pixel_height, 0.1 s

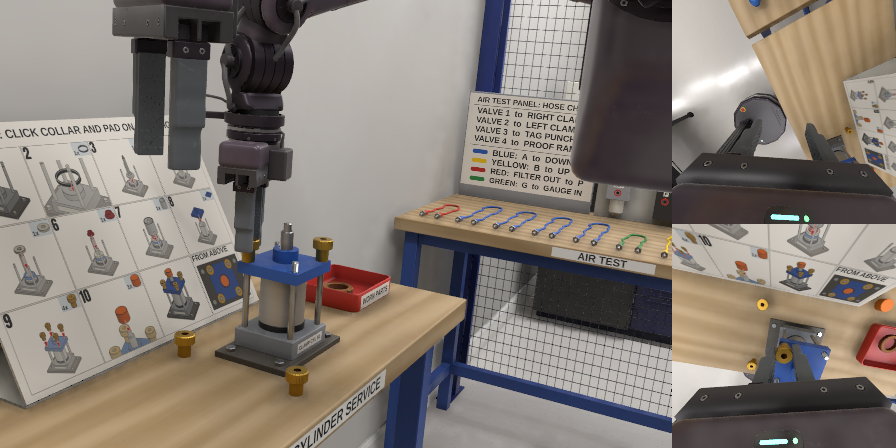R -89 215 855, 0 100 0, 19 0 98, 23. L -117 66 521, 0 100 0, -54 0 84, 62. Base. Camera 358, 2 21 98, 100 -8 0

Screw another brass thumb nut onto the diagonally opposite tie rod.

R248239143500501500514 L164144292 B500500500
